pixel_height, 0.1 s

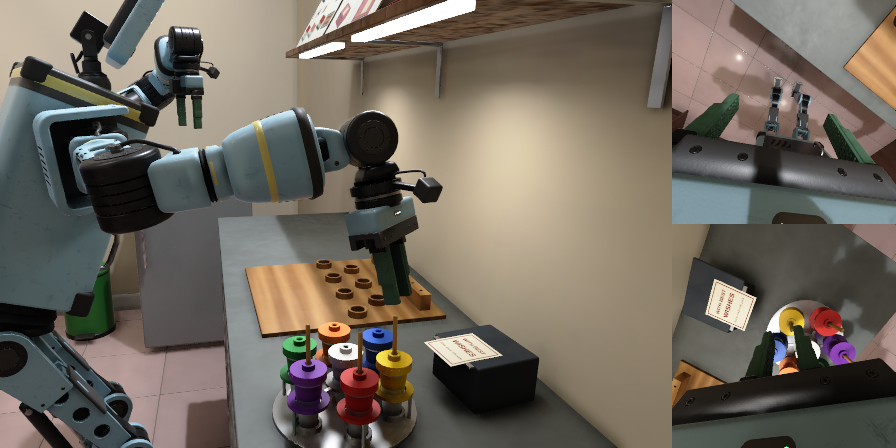R 87 264 646, 22 96 -14, -54 0 -84, 26. L -392 91 1392, 0 100 0, 57 0 -82, 110. Base. Camera 456, 0 26 97, 100 -1 0

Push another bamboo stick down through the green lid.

R398269206500491500500 L189122364 B500500500
